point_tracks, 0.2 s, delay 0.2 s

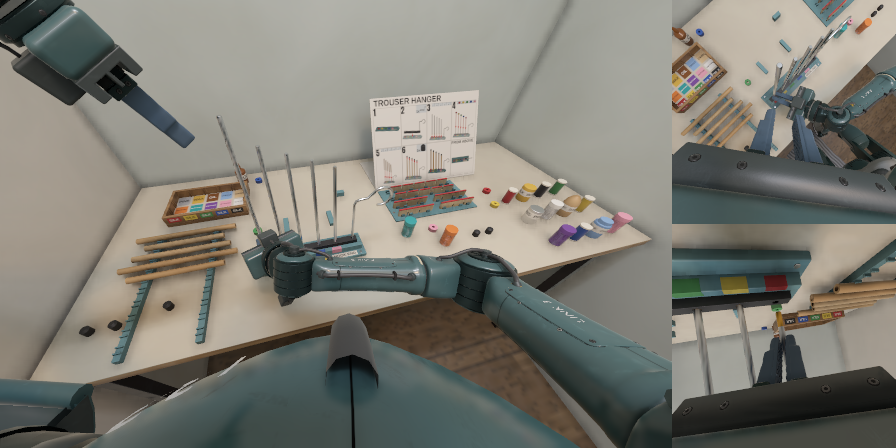R -171 42 530, -50 -17 85, -82 41 -40, 7. L -206 -119 288, 29 40 87, 73 49 -47, 24. Base. Head 3 46. Camera 1289, 0 -70 -72
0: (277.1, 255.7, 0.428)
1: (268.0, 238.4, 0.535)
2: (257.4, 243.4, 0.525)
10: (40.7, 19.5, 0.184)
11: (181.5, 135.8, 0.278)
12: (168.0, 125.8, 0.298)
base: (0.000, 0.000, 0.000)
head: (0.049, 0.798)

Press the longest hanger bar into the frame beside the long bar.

0: (278.7, 259.3, 0.437)
1: (268.2, 242.2, 0.543)
2: (260.3, 246.0, 0.535)
10: (40.6, 19.4, 0.184)
11: (181.5, 135.7, 0.277)
12: (168.0, 125.8, 0.298)
head: (0.052, 0.796)
